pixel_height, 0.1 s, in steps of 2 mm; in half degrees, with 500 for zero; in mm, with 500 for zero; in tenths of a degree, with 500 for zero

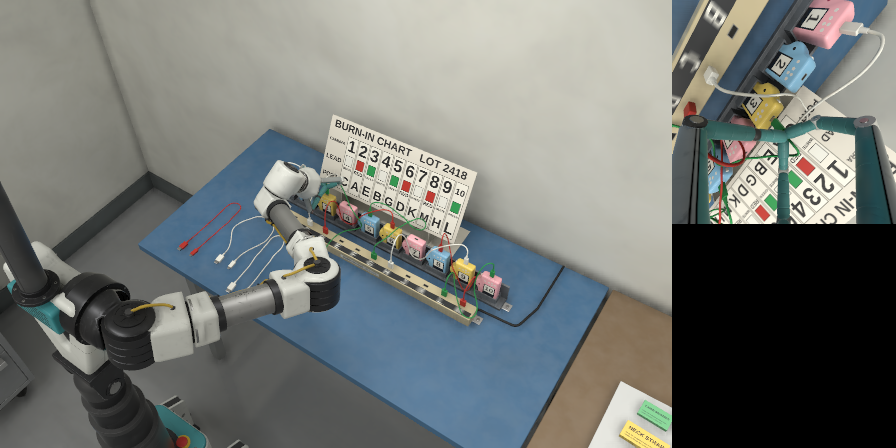R -77 1407 1368, 36 73 59, 31 -68 66, 0, tips 0 -2 165, 7 3 168, -7 3 168. Base. Camera 2300, -3 75 66, 100 4 0

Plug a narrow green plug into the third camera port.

R329190441500500500500t500504498i489495493m511495494 B500500500
